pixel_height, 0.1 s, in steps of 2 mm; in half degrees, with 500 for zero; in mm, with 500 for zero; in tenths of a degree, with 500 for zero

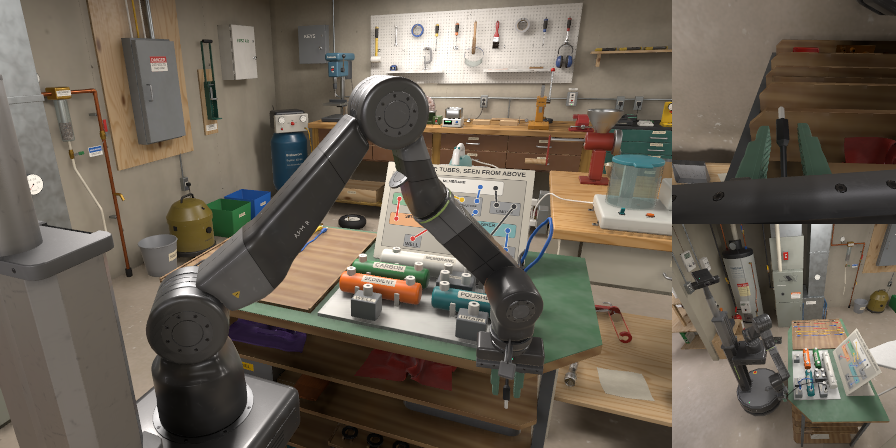R 310 594 720, 11 98 19, -95 5 30, 27. Base. Camera 1445, -1 33 94, 100 2 0

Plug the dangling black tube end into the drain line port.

R505388424499500500500 B500500500
